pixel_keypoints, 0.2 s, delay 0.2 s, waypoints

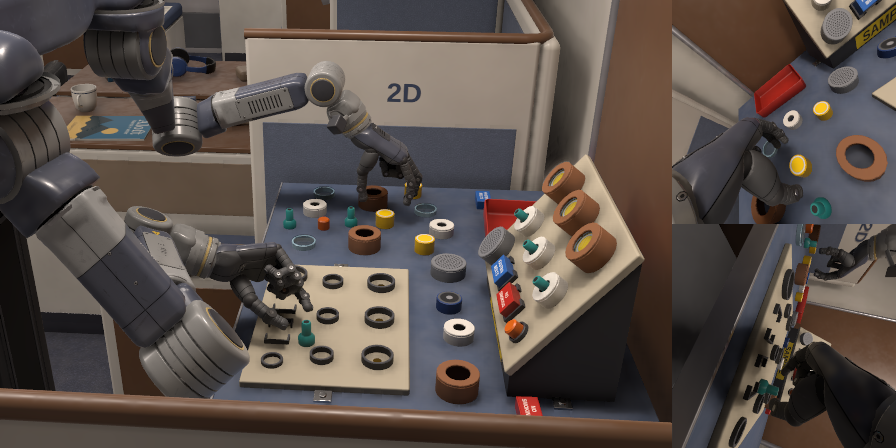R -62 127 1171, 68 69 -24, 61 -37 70, 24, tips 15 20 124, 15 74 125, 6 44 73, -10 41 63, -22 40 56. L 92 -52 1507, -1 89 46, -100 -4 6, 65, tips 15 -7 125, 24 -86 125, 6 -87 125, -10 -40 66, -21 -39 60. Base. Camera 699, 0 -89 -46

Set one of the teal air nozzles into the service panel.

R415514477446631494470610495t500500500i500500500m500500501r500500503l500500503 L550366500528457500570458500t500500500i500499500m500500500r500500500l500500500 B500500500
